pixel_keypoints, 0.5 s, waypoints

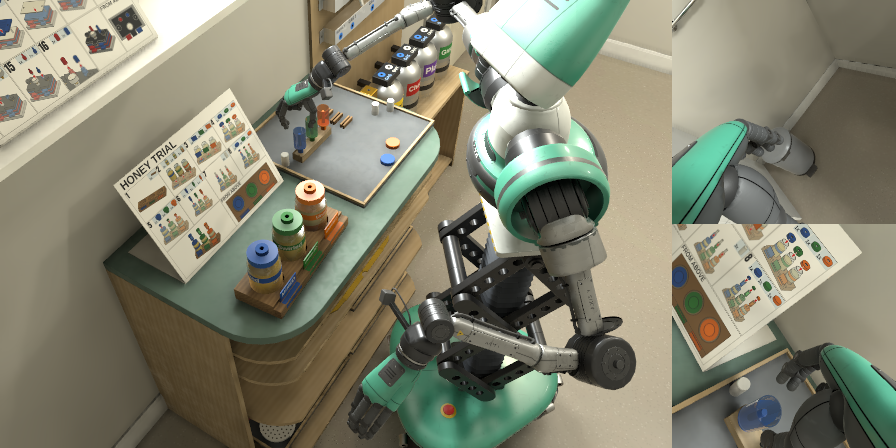R -104 -277 1789, 0 66 75, -100 -5 4, 51, tips 15 14 125, 23 80 126, 6 80 125, -10 40 66, -21 39 60. L 77 332 1196, 1 68 74, 79 -45 41, 96, tips 15 12 123, 21 -106 124, 4 -106 125, -12 -107 122, -28 -104 102. Base. Camera 2083, -1 -67 -74

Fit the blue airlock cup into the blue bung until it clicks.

R461316518t500500500i500501500m500499500r500500500l501500499 L543717500 B500500500
